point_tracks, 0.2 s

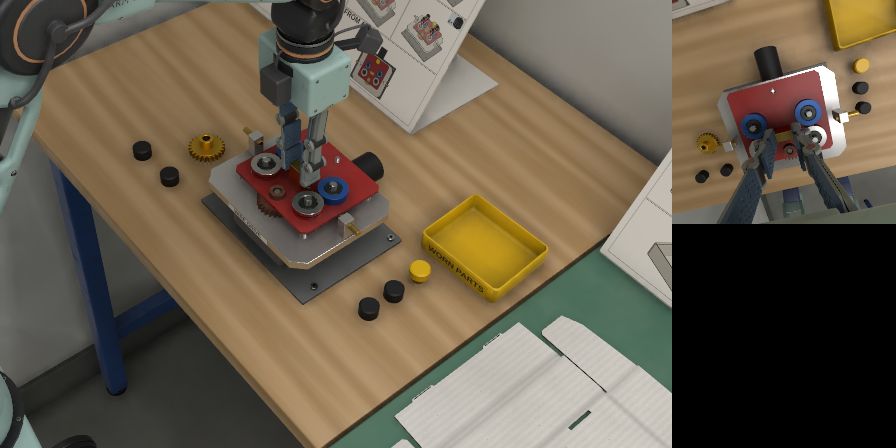R -44 -78 1154, -6 65 76, 65 60 -47, 25. Base. Camera 939, 6 -65 -75
0: (302.1, 87.1, 1.063)
1: (288.1, 150.1, 1.164)
2: (310.9, 170.7, 1.143)
base: (0.000, 0.000, 0.000)

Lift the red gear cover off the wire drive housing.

0: (302.2, 81.7, 1.056)
1: (290.9, 147.7, 1.156)
2: (308.4, 163.5, 1.140)
